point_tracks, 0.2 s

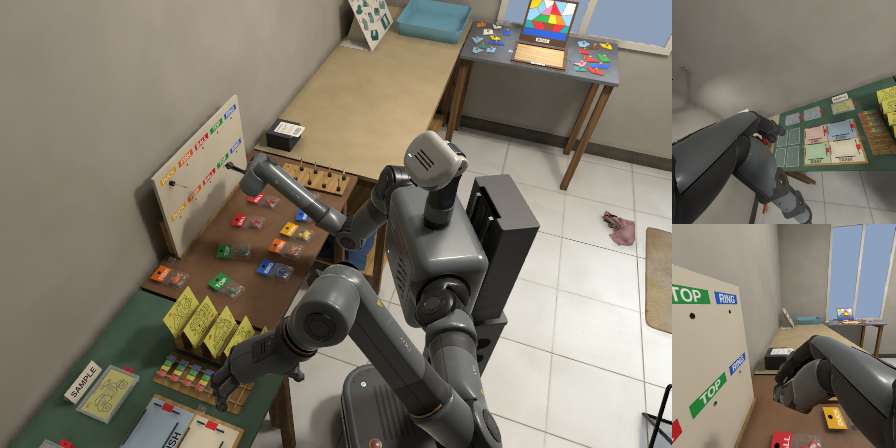R -300 -205 1767, -45 7 89, 56 -76 34, 6, tips 17 36 124, 25 59 124, 6 60 125, -13 53 121. L -120 248 795, -1 70 71, 99 -10 11, 96, tips 17 13 122, 29 -106 123, 6 -107 125, -18 -107 121. Base. Camera 2098, 1 -70 -71
0: (261.1, 159.0, 1.660)
1: (247.8, 167.8, 1.762)
2: (252.4, 162.4, 1.771)
3: (0.017, 0.036, 0.124)
4: (0.025, 0.059, 0.124)
5: (0.006, 0.060, 0.125)
6: (-0.013, 0.053, 0.121)
10: (251.8, 338.8, 0.709)
11: (296.2, 374.3, 0.801)
12: (222.8, 383.9, 0.788)
13: (0.017, 0.013, 0.122)
14: (0.029, -0.106, 0.123)
15: (0.006, -0.107, 0.125)
16: (-0.018, -0.107, 0.121)
base: (0.000, 0.000, 0.000)

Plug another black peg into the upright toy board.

0: (257.3, 166.1, 1.623)
1: (238.7, 168.6, 1.715)
2: (242.4, 164.6, 1.722)
3: (0.018, 0.049, 0.120)
4: (0.024, 0.052, 0.122)
5: (0.006, 0.053, 0.122)
10: (251.7, 338.5, 0.709)
11: (296.0, 374.0, 0.802)
12: (222.7, 383.6, 0.788)
